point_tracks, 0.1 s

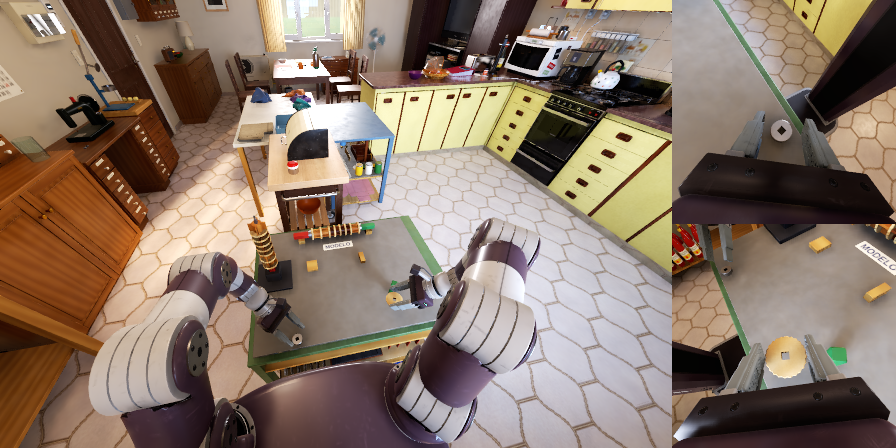R 201 252 768, -70 42 58, 17 -70 70, 57. L -136 360 735, 63 74 24, -48 61 -63, 52. Base. Camera 834, 0 -71 -71
0: (426.5, 287.7, 0.698)
1: (393.9, 307.1, 0.741)
2: (393.6, 286.4, 0.795)
10: (267.9, 309.1, 0.706)
11: (286.8, 343.2, 0.712)
12: (300.0, 322.9, 0.757)
base: (0.000, 0.000, 0.000)

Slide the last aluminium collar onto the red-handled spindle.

0: (413.4, 277.3, 0.687)
1: (381.5, 297.9, 0.728)
2: (380.8, 279.1, 0.777)
10: (267.8, 309.1, 0.706)
11: (286.7, 343.2, 0.712)
12: (299.9, 322.8, 0.757)
